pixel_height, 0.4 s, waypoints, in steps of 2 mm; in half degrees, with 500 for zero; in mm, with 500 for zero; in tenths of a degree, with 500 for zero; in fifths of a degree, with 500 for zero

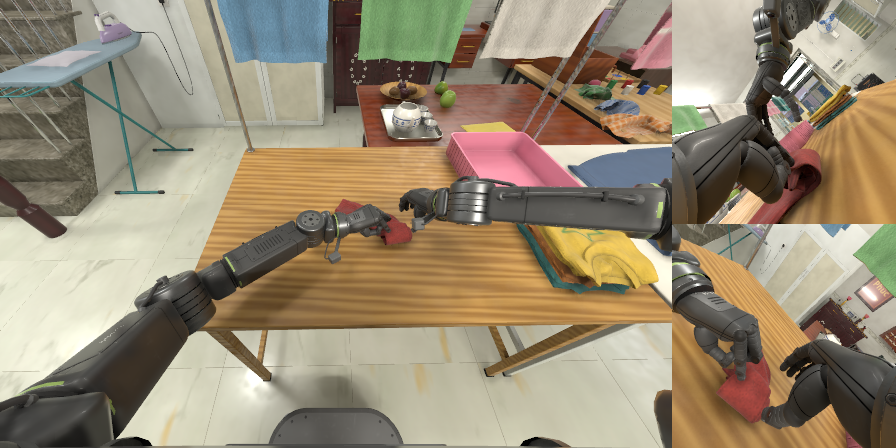R 180 440 412, -4 99 15, -25 -16 95, 50, tips 13 8 104, 18 71 105, 3 71 106, -11 71 102, -23 73 92. L 132 485 413, 72 67 18, -65 74 -17, 0, tips 17 -37 68, 15 -41 105, 5 -37 62, -9 -34 56, -19 -32 50. Base. Head 0 48. Camera 1307, 0 75 67, 100 0 0

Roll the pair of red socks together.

R410223431517497505499t500501500i500500500m500500499l500500500 Lt500500500i500500500m500500501r500501500l500500500 B500500500
